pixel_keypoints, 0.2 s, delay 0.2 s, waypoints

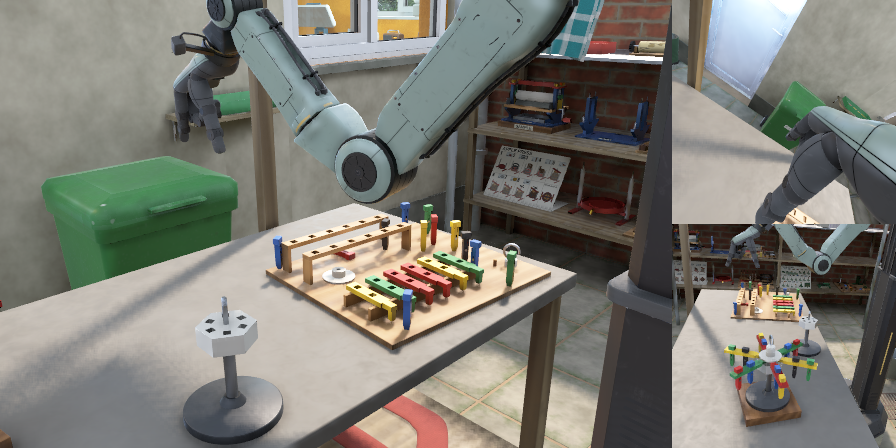R -248 -156 1115, 2 94 34, -63 -26 73, 81, tips 20 -13 147, 20 121 150, 8 53 96, -14 48 82. Base. Camera 582, -2 -94 -34

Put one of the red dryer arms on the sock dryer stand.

R358271500379378498351365502t500500500i500504498m500500494r500500498 B489500490
